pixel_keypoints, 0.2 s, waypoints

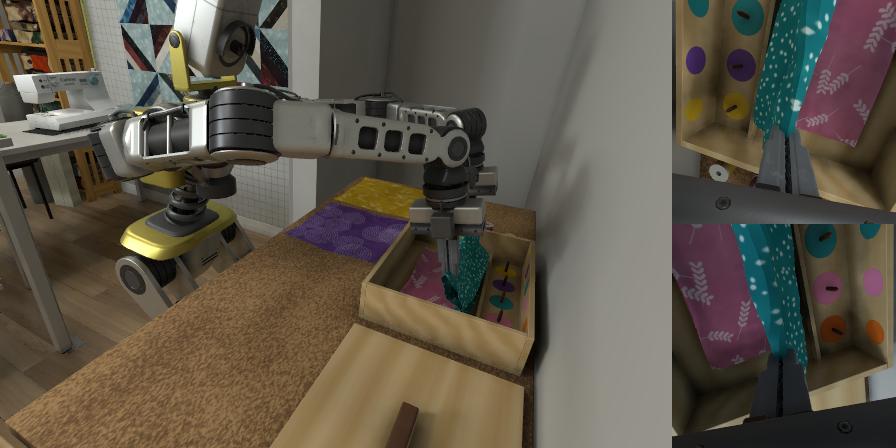R 194 77 616, 16 93 34, 88 2 -48, 2. L 284 2 774, 16 92 35, -88 -3 48, 2. Base. Camera 1241, 5 -89 -44

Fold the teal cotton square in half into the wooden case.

R586489545585581543594584547 L611438536608515534615516538
